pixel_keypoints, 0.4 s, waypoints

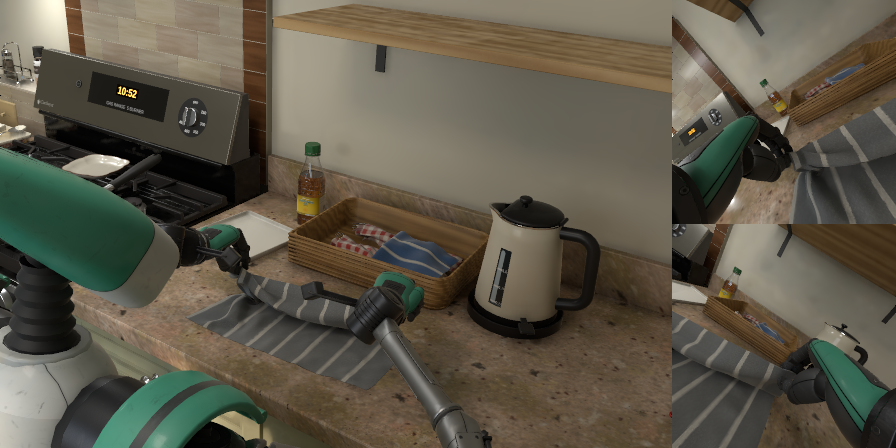R 81 152 1184, 2 58 82, 37 -76 53, 0, tips 15 49 121, 21 57 126, 4 56 125, -13 51 122, -28 53 109. L -184 85 1344, 19 65 74, -34 75 -57, 0, tips 14 -47 121, 22 -58 125, 4 -55 123, -13 -53 122, -27 -55 110. Base. Camera 1638, 4 -91 -42

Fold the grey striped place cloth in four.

R542605487539662491543647490t504520489i499483493m501493497r500501500 L373524486393587490397574489t503489495i499510496m500501500r500500500l500500500 B500500500
